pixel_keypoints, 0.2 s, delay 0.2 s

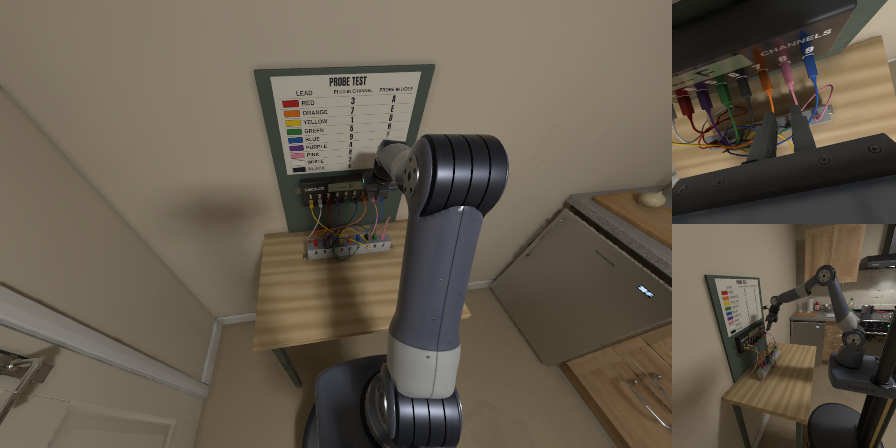R 135 -97 795, -5 39 92, 99 -10 10, 19. Base. Head -8 45. Camera 1609, 0 -71 -71

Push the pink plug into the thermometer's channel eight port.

R543432368520471376549467384 B500500500 E500500
